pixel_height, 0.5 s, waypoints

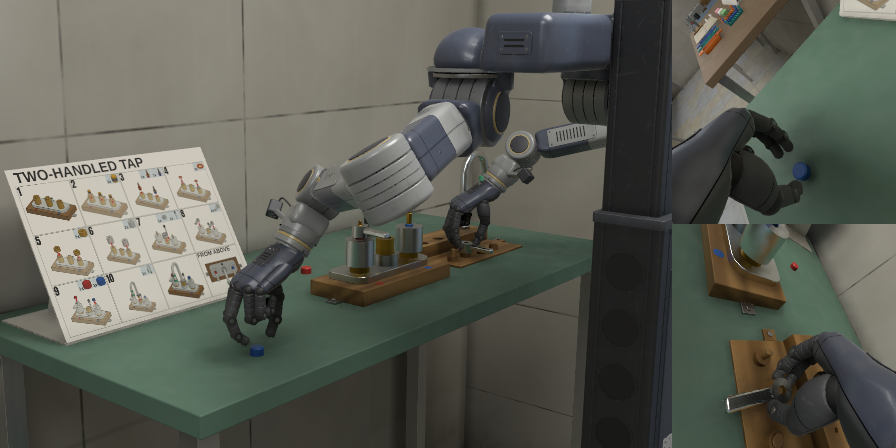R 285 451 1959, -5 100 5, -98 -4 -17, 20, tips 16 28 124, 24 63 125, 6 63 125, -10 40 62, -21 40 56. L -122 450 1344, 0 100 0, 82 0 57, 34, tips 15 -22 124, 24 -71 125, 6 -71 126, -10 -41 66, -22 -39 60. Base. Camera 487, 0 20 98, 100 0 0

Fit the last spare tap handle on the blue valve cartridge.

R464242037500500500485t502524492i498488496m499488495r500501495l500501497 L255331038500500500499t500500500i500500500m500500499r500500499l500501500 B500500500
